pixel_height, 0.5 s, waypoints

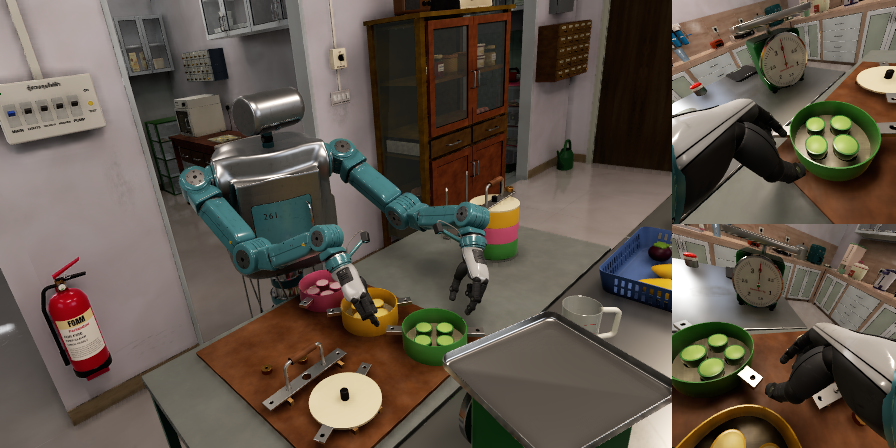R 22 612 884, 43 90 -2, 1 -3 -100, 24, tips 15 20 124, 15 74 125, 6 44 74. L 237 622 915, -41 90 -12, -31 -1 95, 33, tips 15 -13 125, 15 -80 125, 6 -43 74. Base. Camera 714, -4 38 92, 99 11 0

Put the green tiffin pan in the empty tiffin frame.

R390320079502514492501t500499500i500500500m500500500 L453307091497506508488t500492500i500506500m500500500 B500500500
